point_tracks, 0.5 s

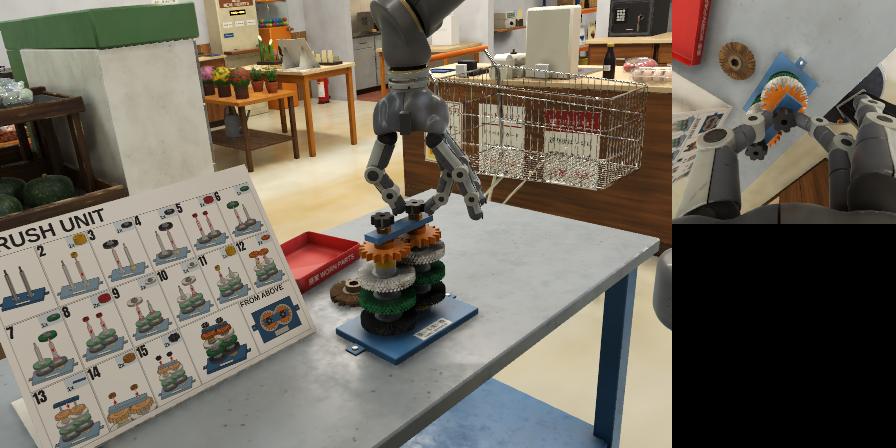R 123 -36 928, 9 93 35, 97 0 -26, 26, tips 0 -26 175, 30 99 175, 0 23 178, -30 95 176. Base. Camera 1306, -9 -93 -35
0: (409.9, 124.6, 0.886)
1: (398.9, 200.3, 0.934)
2: (428.0, 200.2, 0.922)
3: (0.000, -0.026, 0.175)
4: (0.030, 0.099, 0.175)
5: (0.000, 0.023, 0.178)
6: (-0.030, 0.095, 0.176)
base: (0.000, 0.000, 0.000)

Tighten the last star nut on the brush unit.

0: (410.0, 124.1, 0.885)
1: (394.3, 199.9, 0.936)
2: (432.5, 199.9, 0.920)
3: (0.000, -0.035, 0.176)
4: (0.030, 0.107, 0.170)
5: (0.000, 0.032, 0.178)
6: (-0.030, 0.104, 0.171)
